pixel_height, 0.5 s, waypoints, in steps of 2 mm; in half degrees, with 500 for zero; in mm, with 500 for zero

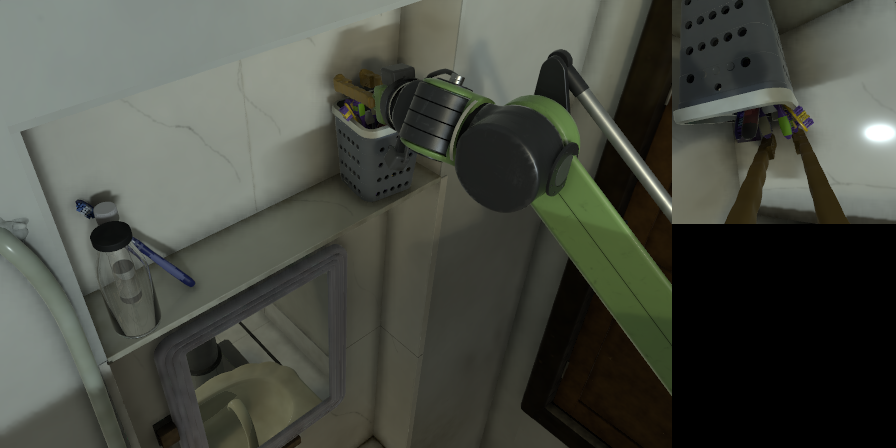R 27 413 839, -36 25 90, -93 3 -37, 24. Camera 2328, 0 63 77, 100 0 0

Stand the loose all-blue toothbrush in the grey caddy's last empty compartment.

R355080959500500500502
